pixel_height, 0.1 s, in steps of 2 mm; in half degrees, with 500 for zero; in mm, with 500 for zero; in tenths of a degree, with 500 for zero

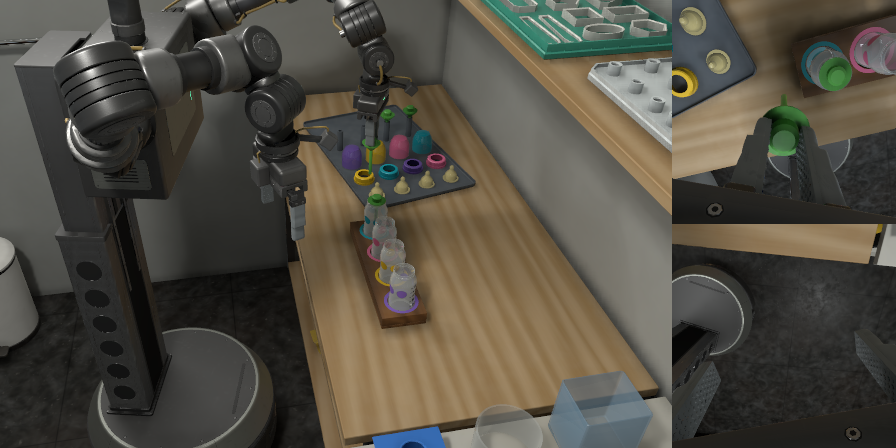R -89 675 916, 0 100 0, 49 0 -87, 110. L 90 796 1387, 0 100 0, -31 0 -95, 22. Base. Camera 1855, 0 61 80, 100 -1 0

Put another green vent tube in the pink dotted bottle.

R281213590500500500500 L377149530500500499495 B500500500
